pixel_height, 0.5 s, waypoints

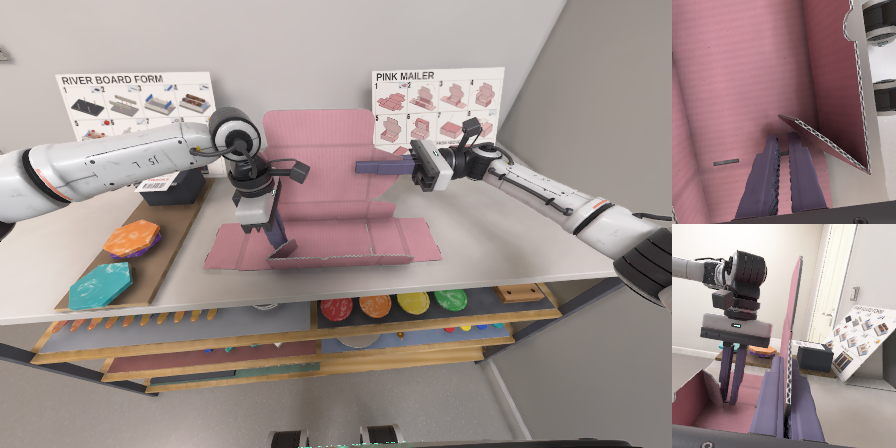R 53 251 416, -100 -1 -5, -5 -2 100, 2. L -121 398 316, 9 100 0, 4 0 -100, 10. Base. Camera 424, 0 72 70, 100 0 0

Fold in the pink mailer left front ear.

R359167166497500499498 L287236065508499501500 B500500500
